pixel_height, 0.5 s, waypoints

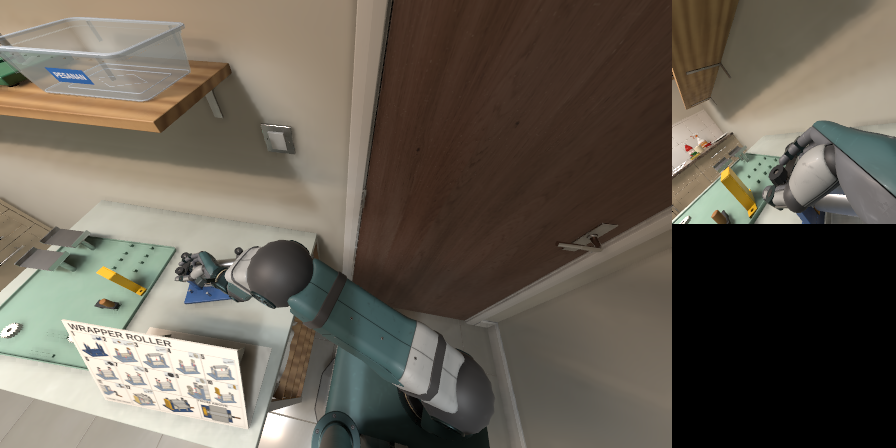R -483 648 304, -95 26 -19, -20 0 98, 21, tips 16 22 125, 15 72 126, 6 44 72. Base. Camera 803, 0 80 60, 100 0 0

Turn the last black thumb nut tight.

R175265188505498494499t500501500i500499500m500499501 B500500500
